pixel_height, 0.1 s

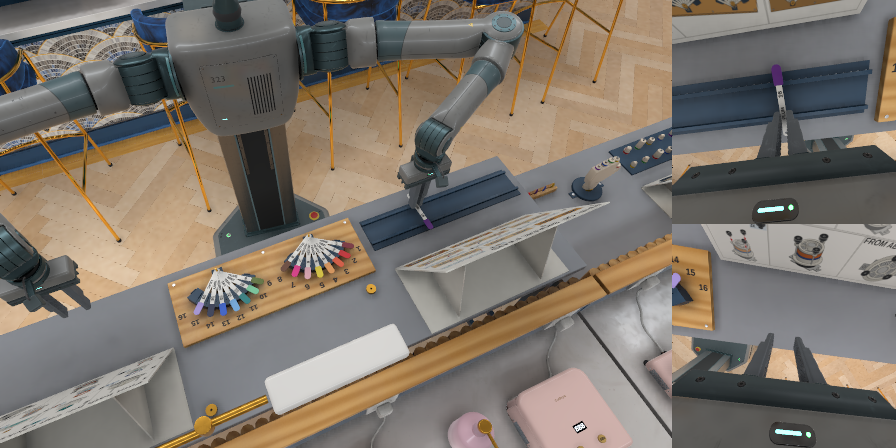R -582 954 379, 0 100 0, -92 0 -40, 38. L 230 1028 725, 0 100 0, -91 0 -42, 10. Base. Camera 1067, 1 85 53, 100 -1 0

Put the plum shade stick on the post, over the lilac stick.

R073306114500500500500 L407197071500500500490 B500500500
